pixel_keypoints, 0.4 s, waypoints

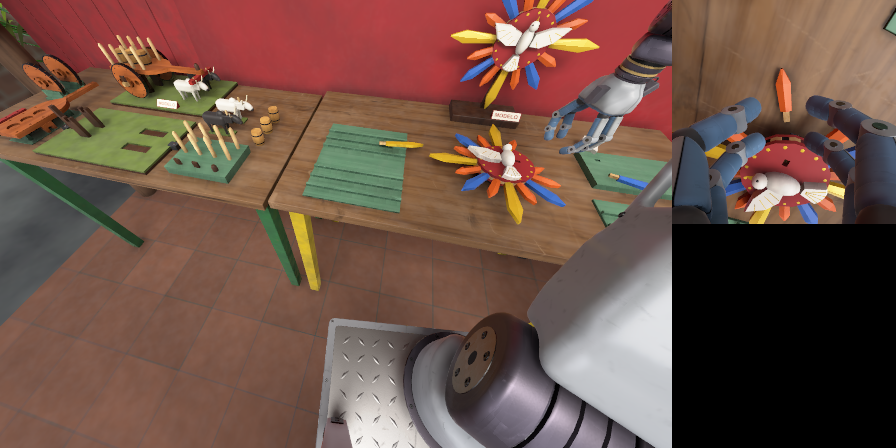R 581 -211 570, -2 54 84, 19 83 -53, 38, tips 18 -27 146, 18 27 146, -18 26 147, -18 -26 147. Base. Camera 1299, 0 -56 -83

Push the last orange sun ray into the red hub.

R757324561708382545722399553t500500500i500500500m500500500r500500500
